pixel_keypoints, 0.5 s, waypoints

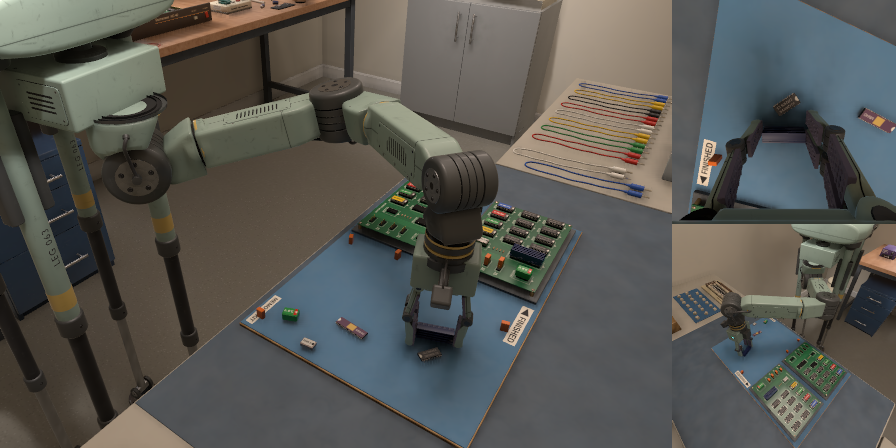R 143 153 754, 0 83 56, -97 -15 21, 54. Base. Camera 585, 1 -83 -56

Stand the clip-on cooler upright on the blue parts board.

R609546489624651491574639489 B500500500
